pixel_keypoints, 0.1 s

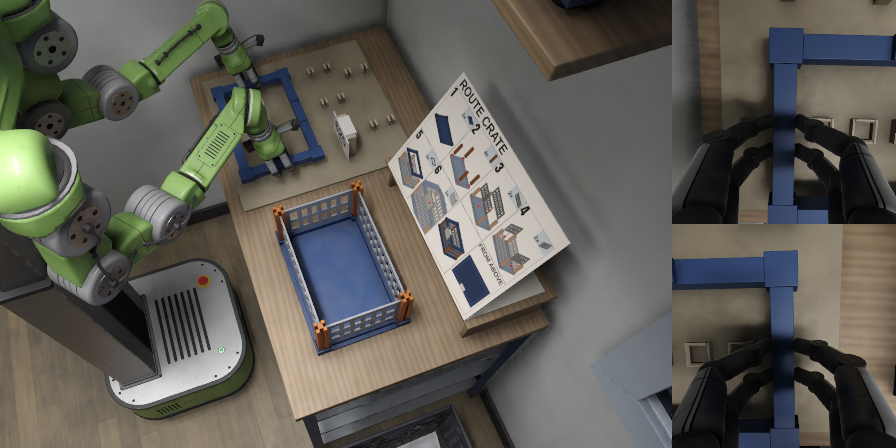R -140 -157 1466, 23 39 89, 35 83 -45, 17, tips 18 -17 145, 18 16 145, -18 16 145, -18 -18 145. L -240 -397 1598, 23 39 89, 34 82 -45, 17, tips 18 16 146, 18 -17 146, -18 -16 146, -18 17 146. Base. Camera 1268, -2 -47 -88

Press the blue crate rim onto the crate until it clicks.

R431367456447400457449411462t500528484i500465478m500465478r500537478 L398236460417285465414275461t500468483i500540475m500541475r500459475 B500500500
